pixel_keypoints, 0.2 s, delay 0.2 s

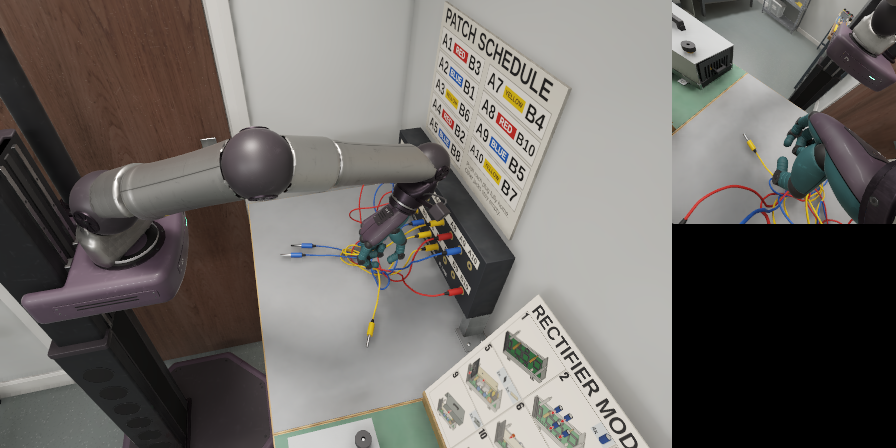R 100 88 873, 14 79 59, -96 26 -12, 7, tips 17 31 106, 18 63 108, 7 43 74, -10 40 66, -22 40 59. Base. Camera 836, -1 -73 -69

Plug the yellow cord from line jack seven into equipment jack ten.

R526534501540597498524595512t499500500i500500500m500500500r500500500l500500500 B500500500
